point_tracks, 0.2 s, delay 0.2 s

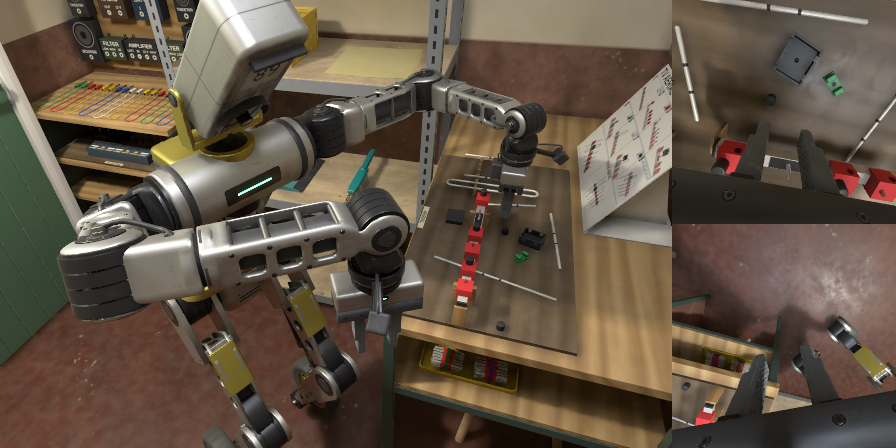R 57 161 661, 5 79 61, -98 15 -11, 35. L 374 -36 1039, 4 79 61, -34 59 -73, 30. Base. Camera 1547, -5 -79 -61
0: (375.3, 276.7, 0.587)
1: (394.2, 334.5, 0.664)
2: (356.3, 341.6, 0.657)
10: (515.0, 159.4, 0.965)
11: (503.6, 213.2, 1.021)
12: (505.4, 200.6, 1.057)
base: (0.000, 0.000, 0.000)

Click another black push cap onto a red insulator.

0: (375.3, 276.8, 0.587)
1: (394.2, 334.6, 0.664)
2: (356.3, 341.8, 0.657)
10: (518.6, 167.9, 0.997)
11: (507.6, 219.6, 1.053)
12: (509.2, 207.0, 1.089)
